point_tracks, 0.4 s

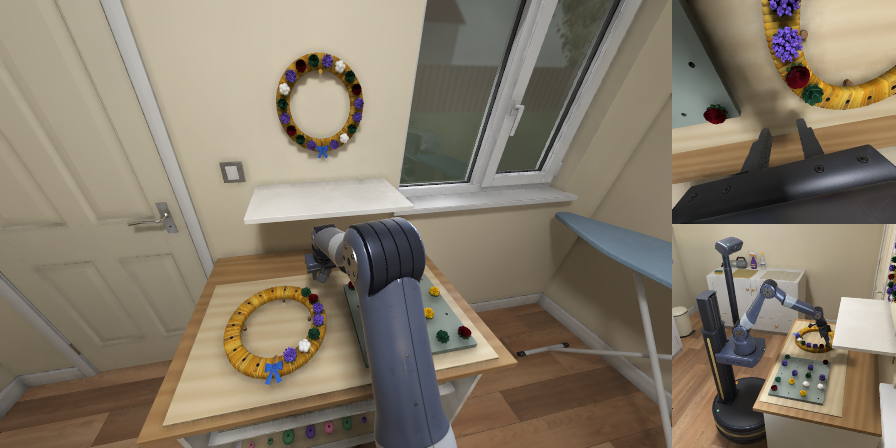R -54 184 809, -11 65 75, -95 15 -27, 37. Base. Head -10 30. Camera 691, 0 -87 -50
0: (322.1, 255.7, 0.719)
1: (327.7, 272.2, 0.816)
2: (312.2, 275.5, 0.801)
base: (0.000, 0.000, 0.000)
head: (-0.175, 0.524)

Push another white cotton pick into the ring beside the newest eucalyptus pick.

0: (354.0, 252.1, 0.735)
1: (356.5, 267.8, 0.837)
2: (338.3, 273.0, 0.812)
